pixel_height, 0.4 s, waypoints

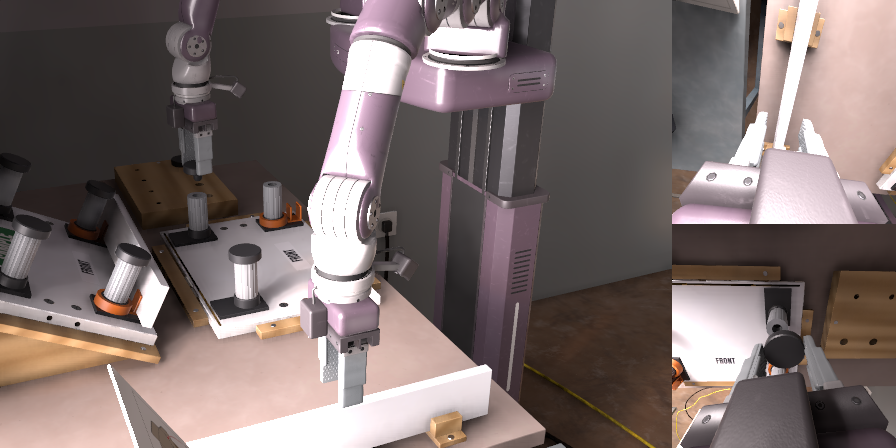R -254 507 1439, 0 100 1, -58 -1 81, 50. L 11 558 810, 0 100 0, -41 0 91, 43. Base. Camera 671, 0 40 92, 100 -1 0

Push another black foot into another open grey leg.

R196163166499501500490 L340381114 B500500500
